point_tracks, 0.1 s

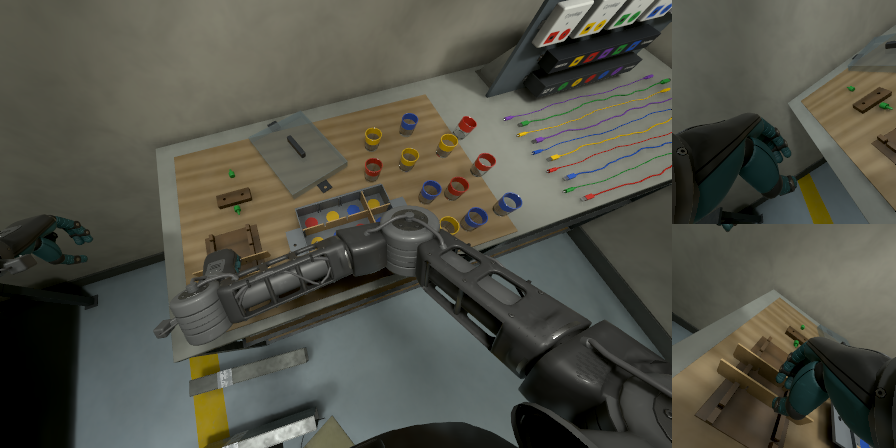R -249 126 603, 1 40 91, -33 -86 38, 20, tips 15 29 124, 24 64 125, 6 64 125, -10 40 66. L -525 50 521, 0 41 91, 33 86 -38, 27, tips 15 -26 124, 23 -68 125, 6 -68 125, -10 -40 66. Base. Camera 697, 0 -40 -91
0: (206.7, 262.9, 0.493)
1: (231.9, 284.0, 0.595)
2: (229.0, 268.2, 0.610)
3: (0.015, 0.029, 0.124)
4: (0.024, 0.064, 0.125)
5: (0.006, 0.064, 0.125)
6: (-0.010, 0.040, 0.066)
10: (11.9, 224.0, 0.411)
11: (79.2, 258.0, 0.512)
12: (80.5, 237.3, 0.530)
13: (0.015, -0.026, 0.124)
14: (0.023, -0.068, 0.125)
15: (0.006, -0.068, 0.125)
16: (-0.010, -0.040, 0.066)
base: (0.000, 0.000, 0.000)

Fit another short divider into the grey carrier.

0: (206.3, 265.6, 0.501)
1: (231.0, 286.0, 0.603)
2: (228.3, 270.3, 0.618)
6: (-0.010, 0.040, 0.065)
10: (12.5, 224.0, 0.412)
11: (79.7, 258.0, 0.512)
12: (81.0, 237.2, 0.531)
13: (0.015, -0.025, 0.124)
